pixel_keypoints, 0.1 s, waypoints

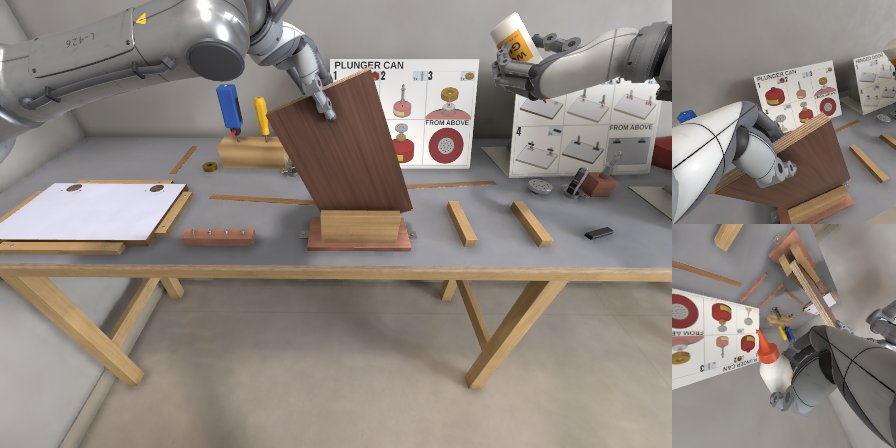R 308 -282 487, -23 -75 62, -82 49 29, 36, tips 14 24 134, 26 76 135, 7 78 135, -11 72 131. L -10 -191 482, 47 66 58, -4 67 -74, 13, tips 16 -32 134, 23 -62 135, 6 -62 135, -11 -62 130. Base. Camera 454, 0 -76 -65

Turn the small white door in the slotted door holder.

R736294498696233502670257494t502529491i497483496m499489497r500500500 L505167439522307474523300455t503472490i498516493m500509496r500501500 B500500500
